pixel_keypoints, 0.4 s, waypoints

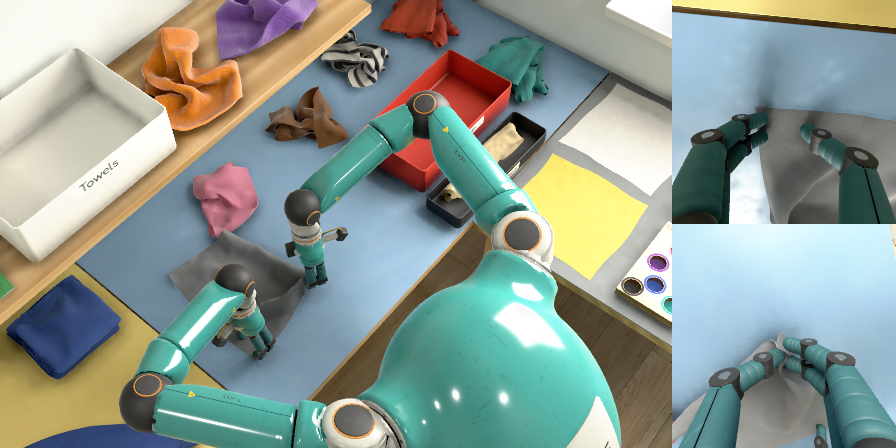R -50 110 1842, 5 60 80, 36 73 -58, 0, tips 0 -7 144, 12 7 146, -12 7 145. L -176 241 1785, 4 57 82, -78 -50 39, 35, tips 0 26 146, 12 -25 147, -12 -25 147. Base. Camera 1614, -4 -57 -82

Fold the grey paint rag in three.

R471526500473568501477583499t500507497i500495498m500495498 L406633502403663503425688501t500501500i500499500m500500499 B500500500
